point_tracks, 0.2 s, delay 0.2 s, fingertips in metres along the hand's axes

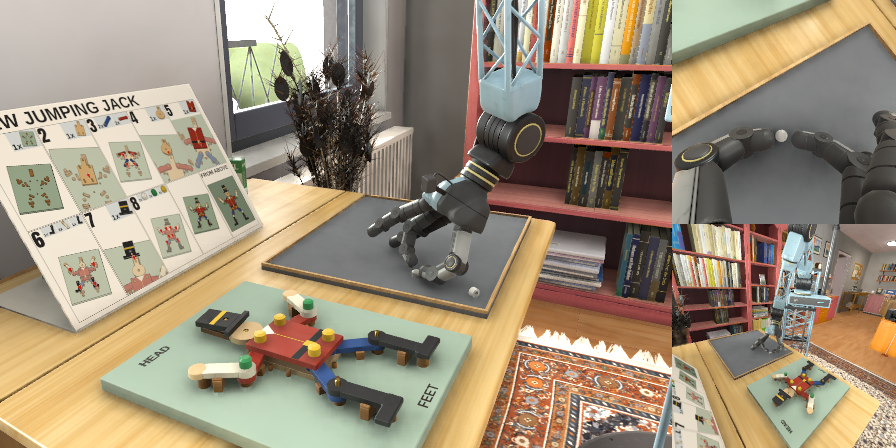R 138 78 925, -53 83 18, -42 -45 79, 19, tips 0 -24 157, 30 115 165, 0 19 160, -30 115 165. Base. Camera 421, -1 -94 -35
0: (454.3, 210.6, 0.903)
1: (420.9, 274.1, 0.909)
2: (408.7, 262.5, 0.940)
3 thumb: (0.000, -0.024, 0.157)
4 index: (0.030, 0.115, 0.165)
5 middle: (0.000, 0.019, 0.160)
6 ring: (-0.030, 0.115, 0.165)
base: (0.000, 0.000, 0.000)

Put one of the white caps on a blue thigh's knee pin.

0: (443.6, 199.6, 0.887)
1: (420.7, 267.9, 0.904)
2: (408.8, 257.3, 0.935)
3 thumb: (0.000, -0.022, 0.158)
4 index: (0.030, 0.124, 0.158)
6 ring: (-0.030, 0.124, 0.157)
